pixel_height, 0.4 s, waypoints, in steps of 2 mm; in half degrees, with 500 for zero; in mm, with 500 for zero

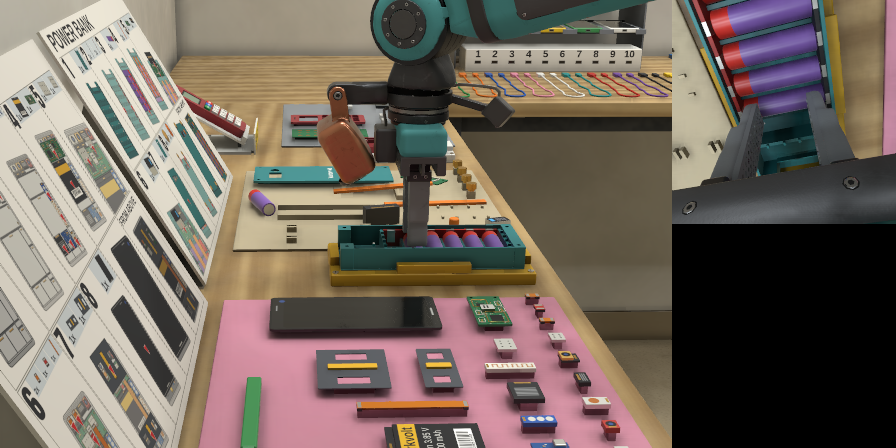R 88 340 1020, 0 100 0, 4 0 -100, 36. Camera 1208, 0 31 95, 100 -1 0

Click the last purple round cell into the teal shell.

R389168463500549500540
